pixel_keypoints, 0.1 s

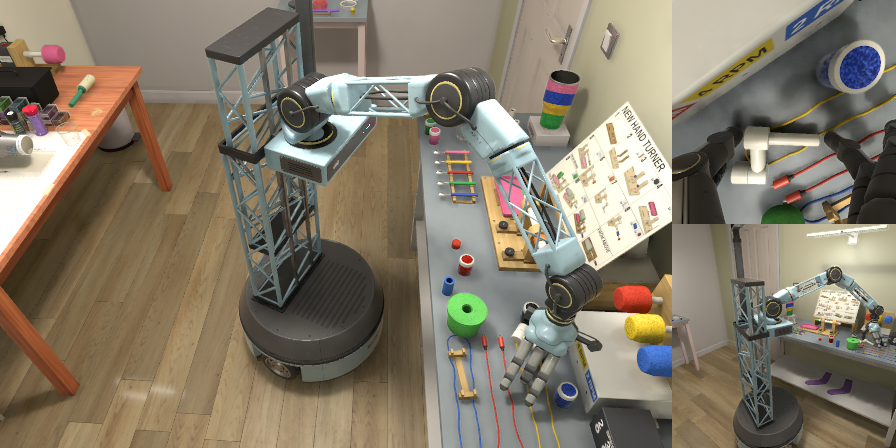R 492 327 1221, 1 71 70, -62 55 -55, 111, tips 0 -68 176, 30 125 157, 0 66 178, -30 123 158. Base. Camera 1132, -3 -71 -70

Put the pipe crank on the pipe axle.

R713657500709673498689725502t500501500m500499500r500501499 B500500500
